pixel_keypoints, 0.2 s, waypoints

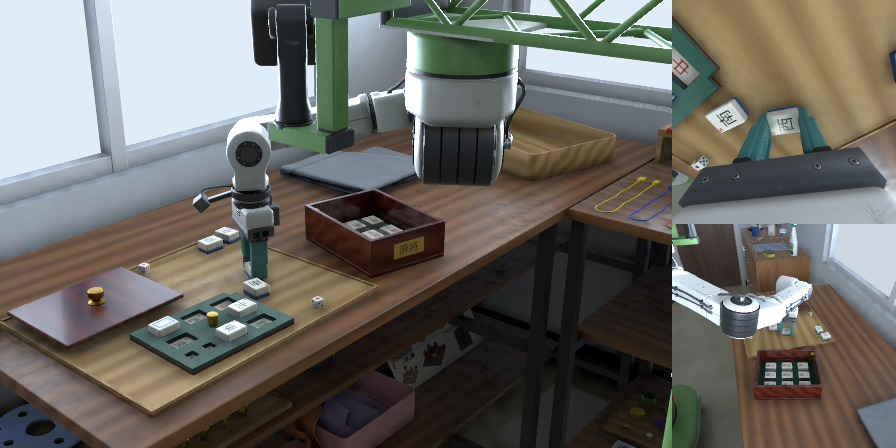R -146 77 1538, 1 93 38, -38 -34 86, 39. Base. Camera 675, -1 -93 -38

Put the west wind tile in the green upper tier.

R413446489422547493411533486 B500500500
